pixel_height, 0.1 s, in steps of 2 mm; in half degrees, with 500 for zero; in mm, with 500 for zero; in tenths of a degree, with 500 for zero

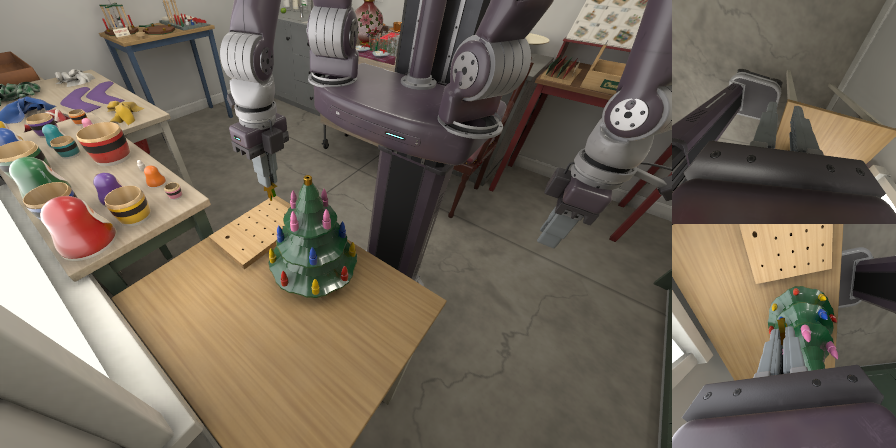R -137 368 508, -1 100 -1, 64 1 77, 7. L 382 378 364, -1 100 1, -57 1 -82, 22. Base. Camera 1429, 1 70 71, 100 -1 0

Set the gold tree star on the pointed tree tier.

R278161551501500499499 L550233525 B500500500
